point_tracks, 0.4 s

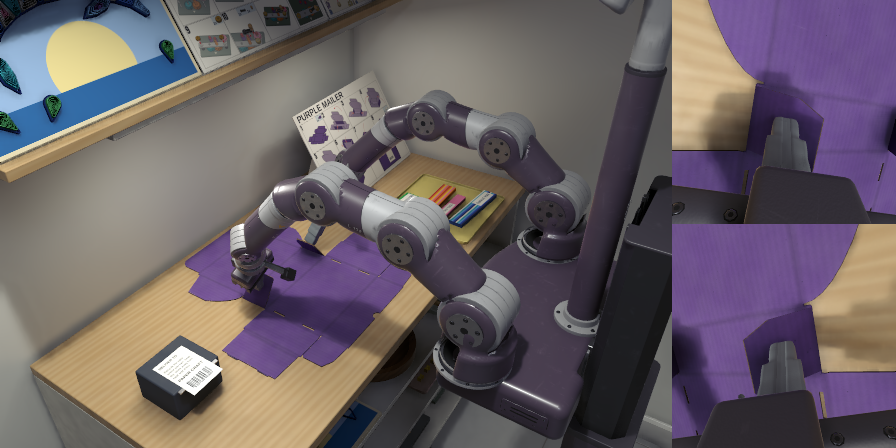R -63 37 1564, -44 81 40, 53 -13 84, 0. L -185 138 1421, -3 45 89, 51 -76 40, 0. Base. Camera 962, -3 -83 -56
0: (330.9, 199.1, 1.516)
1: (308.3, 238.2, 1.555)
2: (312.7, 237.0, 1.572)
10: (250.6, 262.0, 1.314)
11: (257.8, 279.0, 1.425)
12: (252.9, 285.9, 1.417)
base: (0.000, 0.000, 0.000)

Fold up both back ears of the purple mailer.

0: (326.0, 212.0, 1.514)
1: (304.2, 250.5, 1.557)
2: (308.8, 249.0, 1.574)
10: (258.6, 265.6, 1.344)
11: (264.2, 283.3, 1.454)
12: (259.3, 290.0, 1.445)
